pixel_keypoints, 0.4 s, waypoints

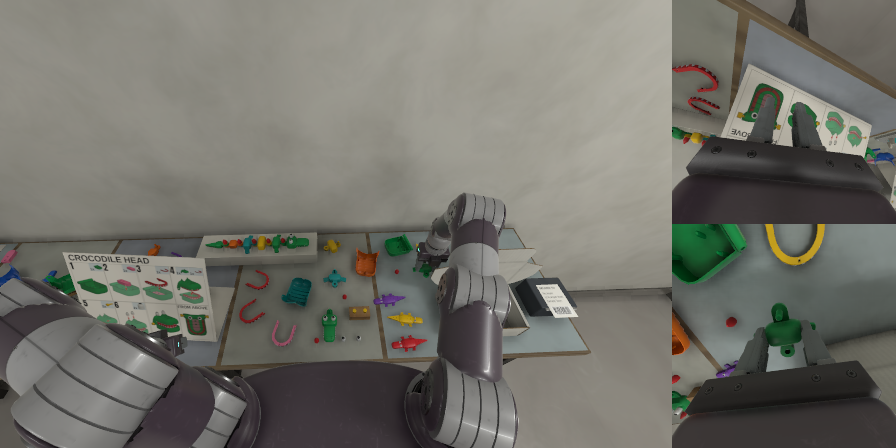R 328 158 960, 1 64 77, 100 4 -5, 47. L -450 340 738, -14 29 95, -95 23 -20, 27. Base. Head -2 49. Camera 898, 0 -65 -76

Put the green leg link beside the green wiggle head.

R599526471582555473597556474 L319689501332682501350674500 B500500500
